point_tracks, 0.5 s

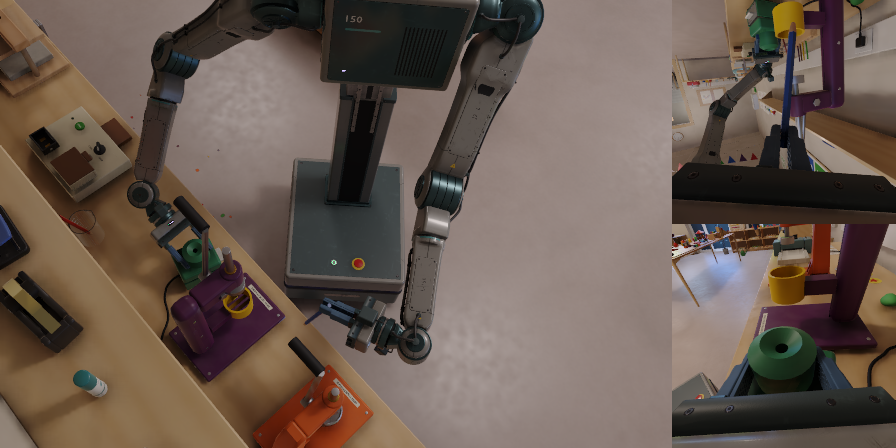R -364 82 1570, 63 76 14, -69 63 -35, 67. L -21 181 1319, -90 -38 21, -43 69 -59, 8. Camera 1575, 7 -43 -90
0: (165.5, 219.3, 1.553)
1: (208.8, 243.6, 1.585)
2: (183.4, 265.1, 1.554)
10: (375.3, 327.9, 1.294)
11: (322.7, 310.2, 1.311)
12: (328.3, 300.4, 1.327)

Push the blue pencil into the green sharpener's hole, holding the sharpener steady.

0: (178.0, 212.6, 1.536)
1: (219.7, 238.9, 1.569)
2: (197.5, 257.7, 1.536)
10: (375.2, 328.0, 1.294)
11: (323.4, 308.8, 1.313)
12: (327.4, 301.9, 1.325)
